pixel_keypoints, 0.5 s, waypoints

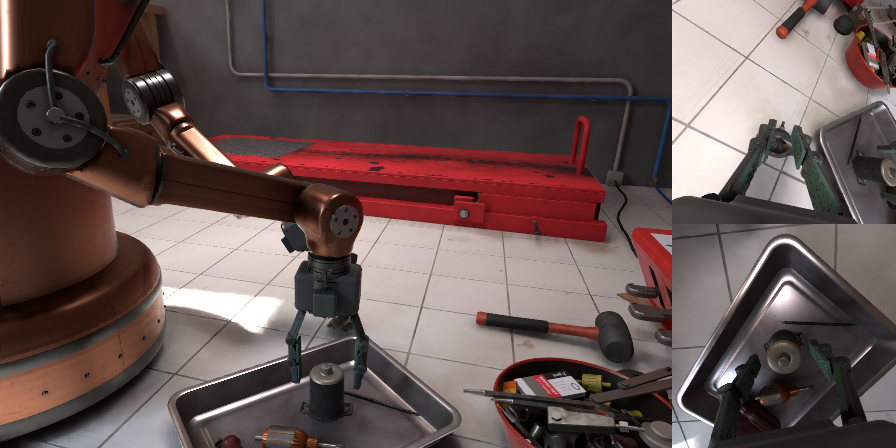R -14 238 752, -2 95 32, 99 6 -10, 84. L 17 140 995, 55 83 6, -8 12 -99, 28. Camera 535, 1 -95 -31

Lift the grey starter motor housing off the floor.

R491594487 L480534501510610501511601501
